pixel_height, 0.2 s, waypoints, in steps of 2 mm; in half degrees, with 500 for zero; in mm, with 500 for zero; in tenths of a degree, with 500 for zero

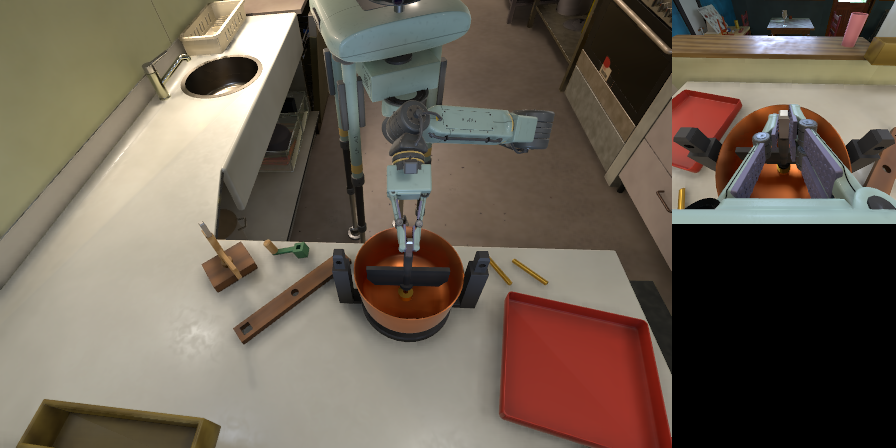R 76 550 391, -8 47 -88, -100 0 9, 11. Base. Camera 1672, -9 77 63, 99 12 0

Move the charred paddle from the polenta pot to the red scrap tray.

R409229580501500500489 B500500500
